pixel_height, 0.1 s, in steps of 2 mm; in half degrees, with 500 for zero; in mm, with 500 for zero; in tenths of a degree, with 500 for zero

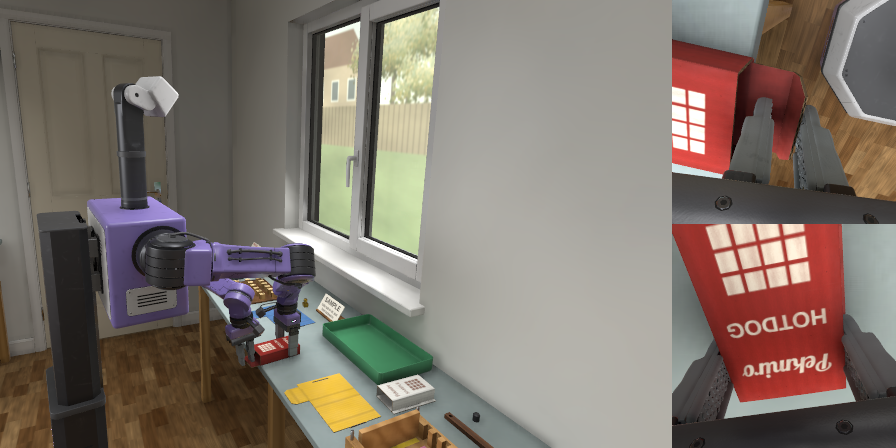R -134 705 1303, 1 100 0, -57 0 82, 77. L -249 711 1224, 9 99 7, -81 11 -57, 20. Base. Camera 1486, 1 22 98, 100 -4 0

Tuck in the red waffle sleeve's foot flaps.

R285345390500500500498 L245358388501500500499 B500500500
